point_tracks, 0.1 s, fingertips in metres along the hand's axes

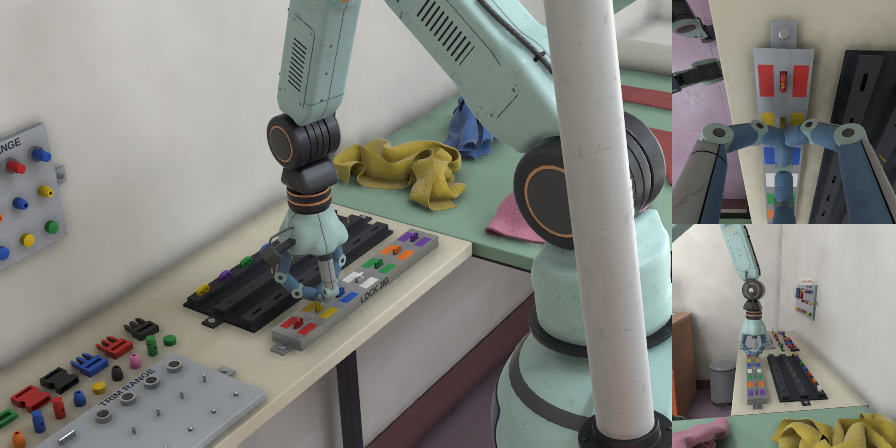R -23 107 1580, 7 88 47, -40 -40 82, 0, tips 0 -6 131, 6 4 132, -6 3 132. Base. Camera 855, -7 -88 -46
0: (311.9, 223.6, 1.525)
1: (321.5, 301.8, 1.572)
2: (316.0, 295.4, 1.589)
3 thumb: (0.000, -0.006, 0.131)
4 index: (0.006, 0.004, 0.132)
5 middle: (-0.006, 0.003, 0.132)
base: (0.000, 0.000, 0.000)

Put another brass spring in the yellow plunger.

0: (311.8, 225.8, 1.525)
1: (321.5, 304.0, 1.573)
2: (316.0, 297.5, 1.589)
3 thumb: (0.000, 0.001, 0.126)
4 index: (-0.006, -0.004, 0.122)
5 middle: (0.006, -0.001, 0.123)
